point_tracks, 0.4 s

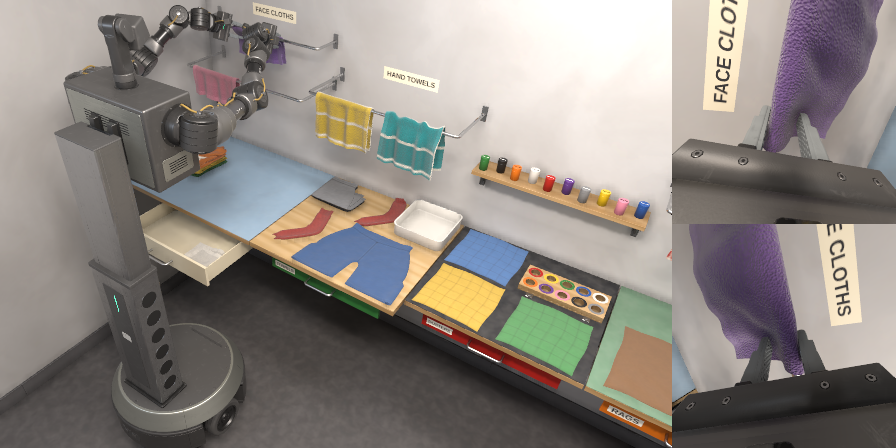R -246 -758 2186, 29 -21 93, 25 -92 -29, 34. L -408 -828 2275, 68 -3 74, -25 93 27, 36. Base. Camera 2112, 3 -80 -60
0: (263.6, 36.6, 2.074)
1: (274.2, 46.6, 2.194)
2: (277.0, 33.1, 2.179)
10: (216.8, 23.9, 2.187)
11: (238.9, 37.4, 2.283)
12: (241.6, 24.0, 2.268)
base: (0.000, 0.000, 0.000)

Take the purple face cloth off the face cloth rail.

0: (262.6, 36.6, 2.070)
1: (273.3, 46.6, 2.190)
2: (276.2, 33.3, 2.175)
10: (215.8, 23.6, 2.183)
11: (238.0, 37.2, 2.279)
12: (240.7, 23.9, 2.264)
